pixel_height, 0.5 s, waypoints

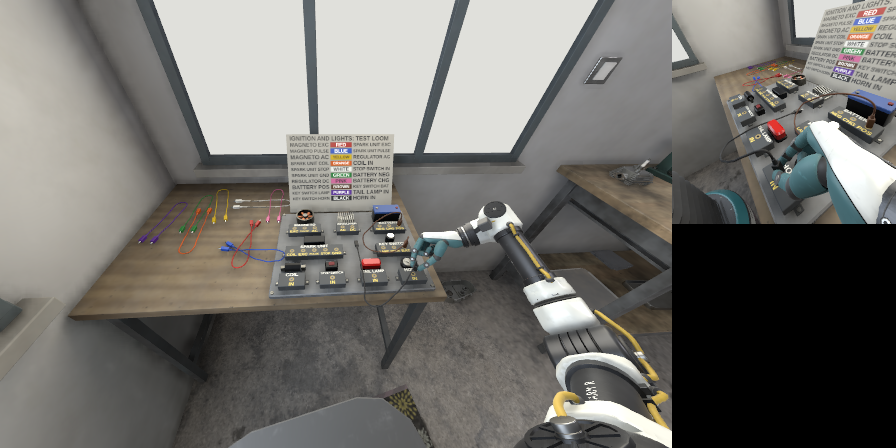R 249 519 398, -49 72 -49, -71 0 70, 0, tips 16 37 124, 16 58 126, 7 45 62, -10 43 56, -22 42 51. Base. Camera 594, 2 68 74, 100 -3 0

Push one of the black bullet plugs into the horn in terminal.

R416265069500500500499t501509497i502489496m500499501r500500500l501500501 B500500500
